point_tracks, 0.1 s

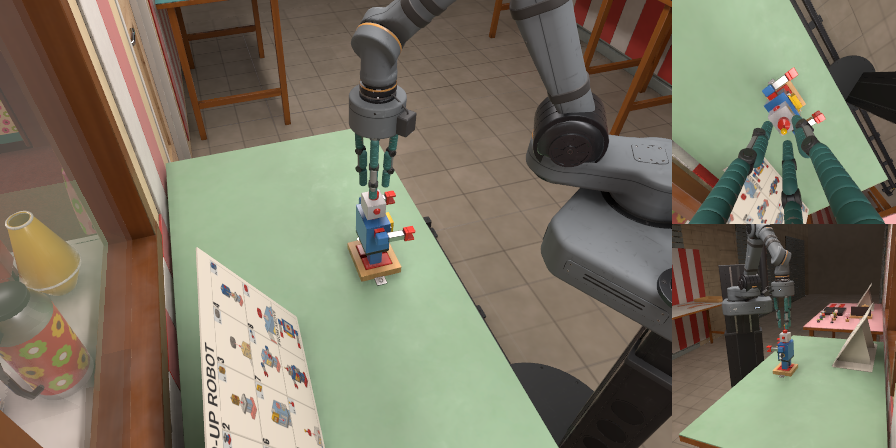R 76 -81 991, 2 72 69, 92 -28 27, 36. Base. Camera 881, -3 -71 -71
0: (375.3, 131.5, 0.908)
1: (360.3, 186.2, 0.984)
2: (385.6, 178.8, 0.999)
base: (0.000, 0.000, 0.000)

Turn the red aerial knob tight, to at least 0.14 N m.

0: (375.5, 131.6, 0.909)
1: (360.8, 186.6, 0.984)
2: (385.5, 178.6, 1.001)
